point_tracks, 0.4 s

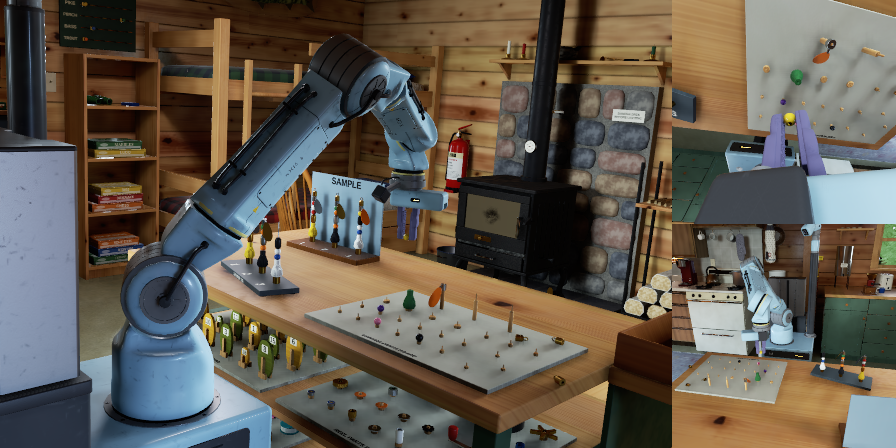R 133 17 1375, -5 98 19, 91 13 -40, 12. Base. Camera 432, 6 -98 -19
0: (407.4, 170.4, 1.352)
1: (395.3, 230.5, 1.381)
2: (410.9, 232.6, 1.368)
base: (0.000, 0.000, 0.000)

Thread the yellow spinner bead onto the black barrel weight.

0: (349.9, 158.9, 1.395)
1: (342.0, 217.1, 1.429)
2: (352.2, 219.6, 1.408)
